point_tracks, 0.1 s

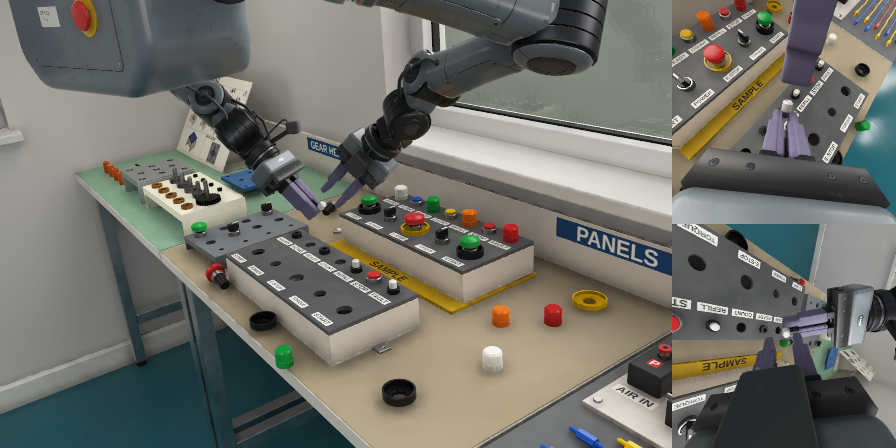R 0 -57 1207, -56 59 59, -69 -72 7, 26. L -44 -27 1246, 69 73 -6, -45 37 -81, 8. Base. Camera 601, -10 -92 -37
0: (373.8, 148.6, 1.136)
1: (343.8, 200.7, 1.205)
2: (326.2, 182.4, 1.208)
10: (268.3, 162.7, 1.253)
11: (308.1, 211.1, 1.235)
12: (315.2, 206.0, 1.258)
base: (0.000, 0.000, 0.000)

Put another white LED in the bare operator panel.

0: (373.6, 148.6, 1.137)
1: (343.6, 200.7, 1.206)
2: (326.0, 182.4, 1.209)
10: (270.1, 163.2, 1.251)
11: (311.3, 210.8, 1.236)
12: (316.4, 207.0, 1.252)
